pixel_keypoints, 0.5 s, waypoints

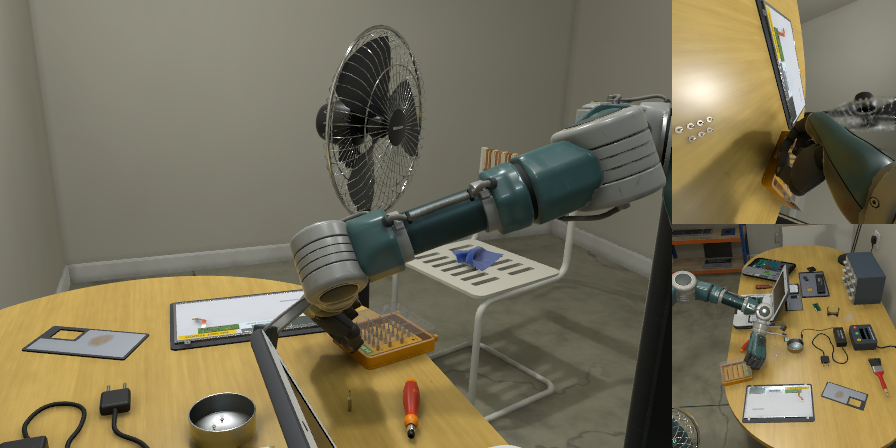R 19 163 822, 47 71 52, -53 -25 81, 0, tips 17 40 106, 20 52 108, 6 44 74, -10 40 65, -21 39 59. Camera 413, 0 -96 -29

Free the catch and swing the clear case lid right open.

R471573495516668494508659494t500496500i499504500m501500497r500500498l500500498
